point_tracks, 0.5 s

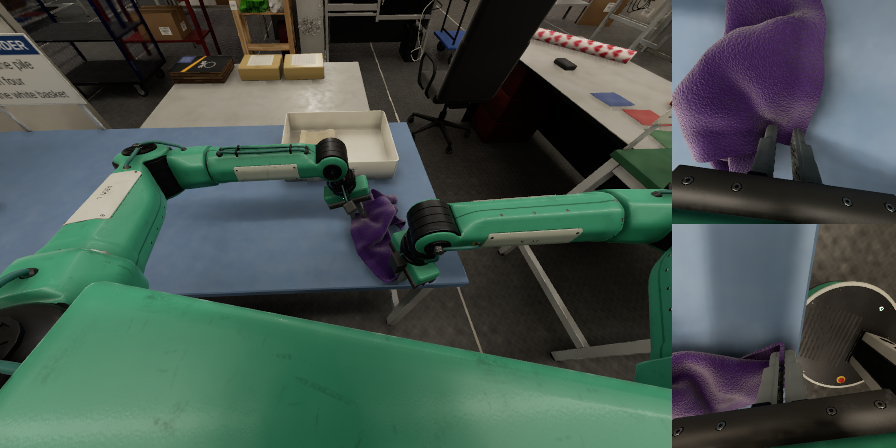R 159 125 544, 0 58 82, 32 77 -55, 4. L 61 -30 648, 34 53 78, -94 22 26, 16. Base. Head 10 55. Camera 543, 0 -57 -82
0: (414.8, 250.9, 0.446)
1: (398.0, 270.0, 0.551)
2: (402.7, 278.8, 0.538)
10: (343.2, 185.5, 0.555)
11: (350.2, 214.2, 0.653)
12: (362.3, 211.3, 0.643)
base: (0.000, 0.000, 0.000)
head: (0.176, 0.959)

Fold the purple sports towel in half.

0: (414.9, 250.9, 0.446)
1: (397.9, 269.8, 0.551)
2: (402.9, 279.2, 0.538)
10: (343.6, 185.3, 0.555)
11: (351.6, 213.7, 0.652)
12: (361.6, 211.3, 0.644)
